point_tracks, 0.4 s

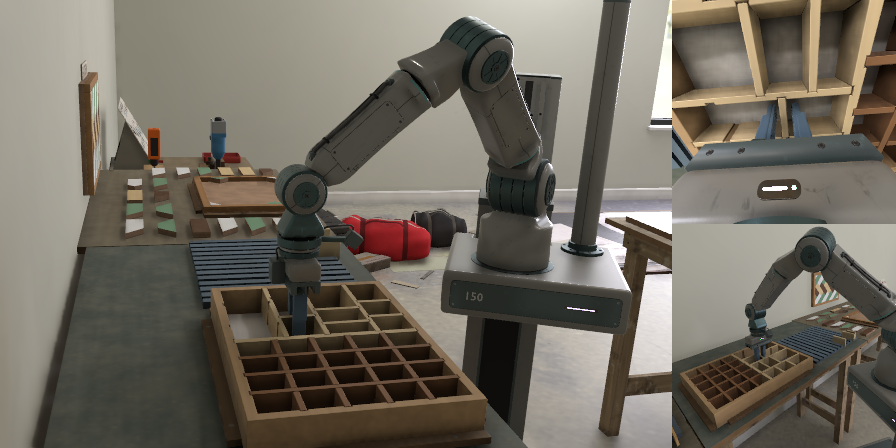R -63 163 1181, -4 96 26, 26 26 -93, 21. Base. Camera 502, 5 -96 -26
0: (297.8, 253.1, 1.149)
1: (293.1, 319.3, 1.200)
2: (298.4, 329.3, 1.162)
base: (0.000, 0.000, 0.000)

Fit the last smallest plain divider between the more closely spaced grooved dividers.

0: (298.8, 226.1, 1.153)
1: (294.2, 293.2, 1.204)
2: (299.5, 302.3, 1.165)
